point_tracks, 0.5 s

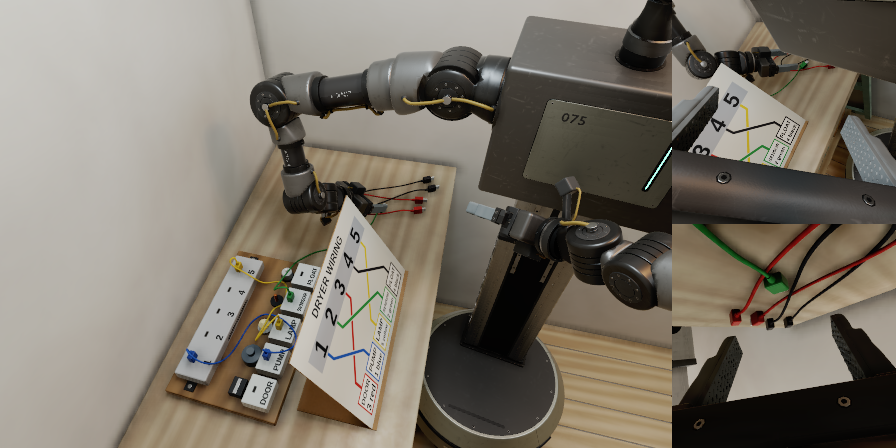R 103 -71 1336, 65 -3 76, -63 -57 52, 80. L 297 -11 863, -39 -25 89, 85 28 45, 110. Base. Camera 1058, -6 -64 -77
0: (344.4, 197.8, 1.245)
1: (383.2, 208.0, 1.310)
2: (359.6, 188.9, 1.363)
10: (547.6, 234.6, 0.756)
11: (519.8, 226.7, 0.892)
12: (470.6, 206.8, 0.834)
base: (0.000, 0.000, 0.000)

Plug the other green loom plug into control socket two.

0: (352.9, 205.5, 1.281)
1: (383.1, 209.0, 1.363)
2: (370.5, 200.1, 1.388)
10: (547.6, 234.4, 0.756)
11: (519.8, 226.6, 0.892)
12: (470.7, 206.6, 0.834)
